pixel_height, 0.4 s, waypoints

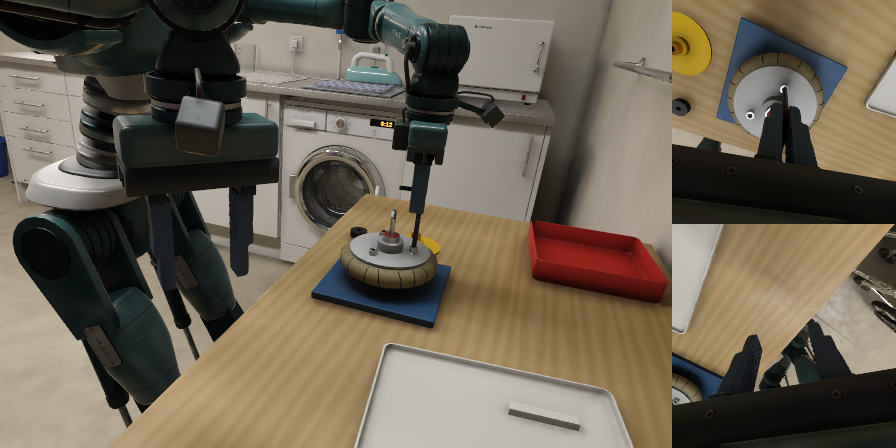R -97 189 349, 0 100 0, -87 -1 -49, 49. L 132 227 641, 0 100 -1, -18 -1 -98, 5. Base. Camera 371, 2 38 92, 100 -6 0

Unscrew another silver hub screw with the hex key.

R203264182 L417203145500393501495 B500500500
